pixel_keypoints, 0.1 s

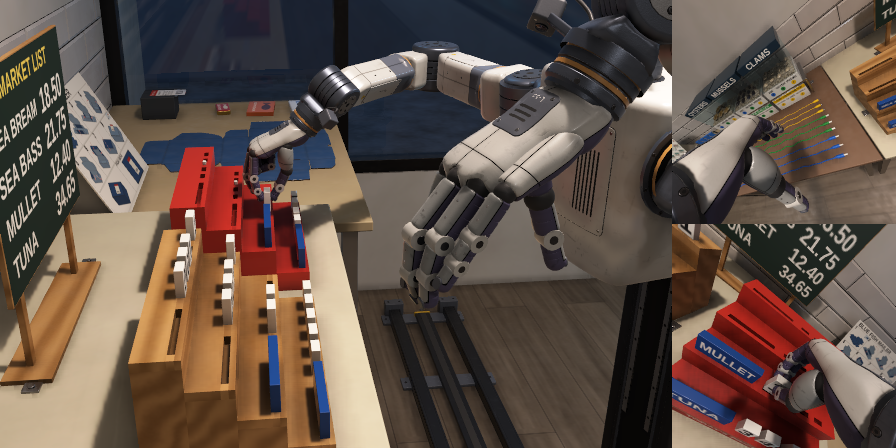R -128 -57 1411, -12 92 37, -99 -6 -16, 7, tips 16 34 124, 24 57 125, 7 56 126, -10 42 56, -22 42 51. L 113 32 577, 1 92 39, 95 -13 28, 96, tips 15 12 123, 21 -106 124, 4 -106 125, -13 -107 122, -28 -104 102. Camera 620, -1 -92 -39

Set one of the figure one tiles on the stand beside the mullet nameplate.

R435360498435454500423454501t501514495i499493497m499492497r500499500l500500500
